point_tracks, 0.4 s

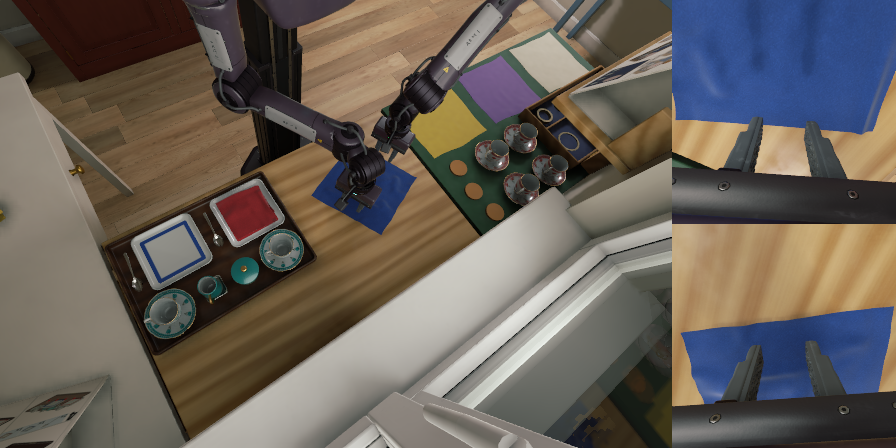R 47 -59 921, -11 35 93, -85 -52 9, 40. L 150 -217 993, -12 34 93, -85 -52 9, 39. Base. Camera 886, 12 -35 -93
0: (358.9, 183.0, 0.809)
1: (360.2, 207.8, 0.918)
2: (342.5, 197.1, 0.924)
10: (394.6, 129.1, 0.881)
11: (375.3, 148.2, 0.996)
12: (391.6, 157.8, 0.991)
base: (0.000, 0.000, 0.000)

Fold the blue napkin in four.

0: (356.5, 188.5, 0.840)
1: (358.0, 211.7, 0.949)
2: (340.8, 201.4, 0.954)
10: (391.1, 135.7, 0.912)
11: (372.8, 153.5, 1.027)
12: (388.6, 162.9, 1.021)
